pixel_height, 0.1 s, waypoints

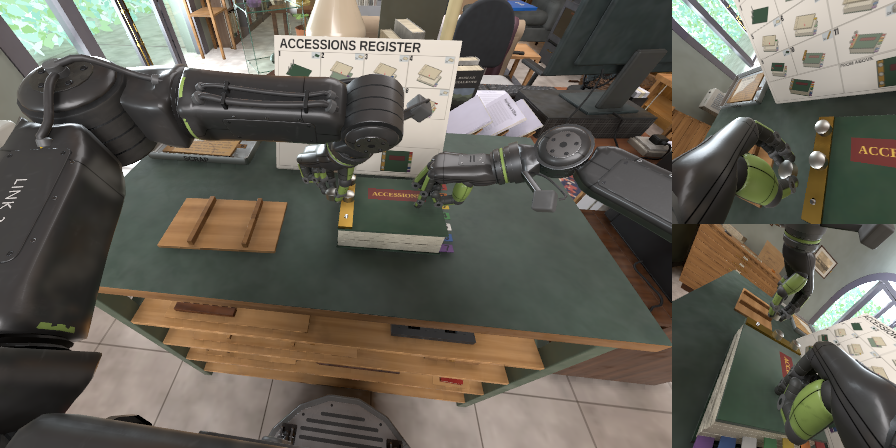R 170 372 380, -34 93 12, -88 -36 31, 0, tips 21 44 80, 17 51 126, 6 44 75, -10 40 66, -20 34 61. L -6 336 377, 0 100 1, 56 0 -83, 16, tips 15 -31 124, 24 -60 126, 6 -63 125, -10 -42 56, -22 -42 51. Base. Head 7 49. Camera 440, 0 75 66, 100 0 0

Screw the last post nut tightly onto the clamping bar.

R420207058499500498500t500500500i501497499m500499499r500500500l500500500 L344199100499462501486t502482494i498509497m500508496r500500500l501501501 B500500500 E499500
